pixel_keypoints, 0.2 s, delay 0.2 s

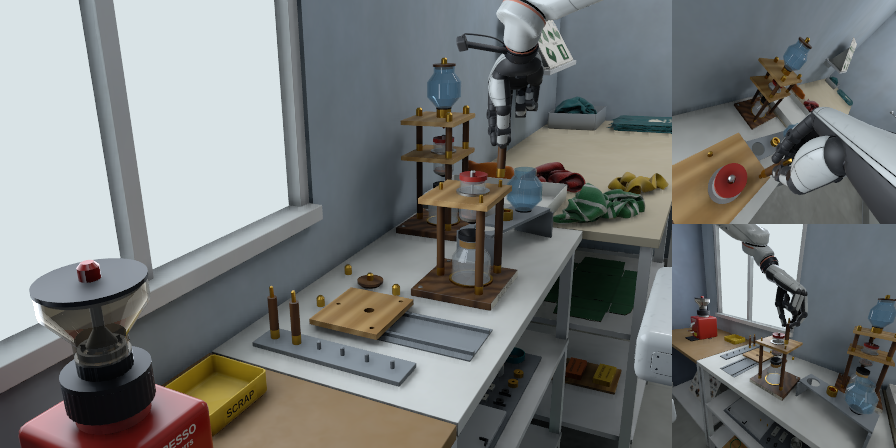R 353 -185 1356, 5 95 31, 14 -32 94, 5, tips 22 53 176, 34 74 178, 9 84 178, -14 61 79, -31 60 72. Base. Camera 593, -5 -95 -31

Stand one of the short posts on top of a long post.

R665286500664373502664371498t501512496i498496498m500492496r499500500l501499500
